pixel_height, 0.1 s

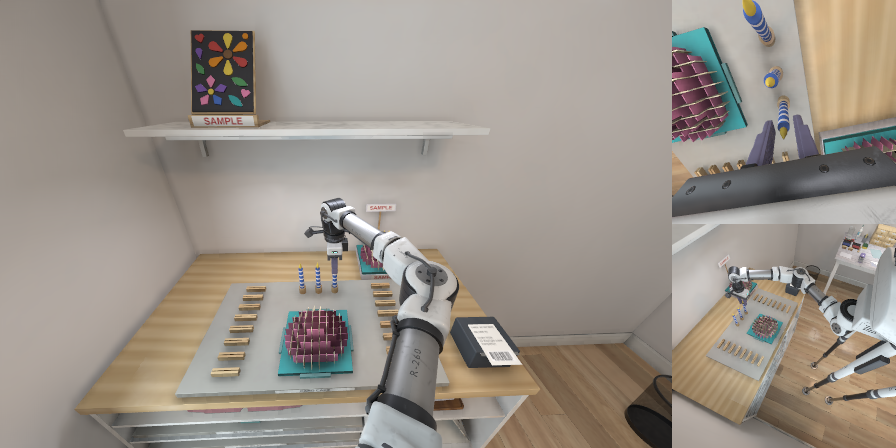R -5 519 616, 0 100 0, -4 0 100, 26. Base. Camera 653, 0 49 87, 100 0 0

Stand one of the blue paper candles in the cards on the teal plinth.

R334269120500500500500 B500500500
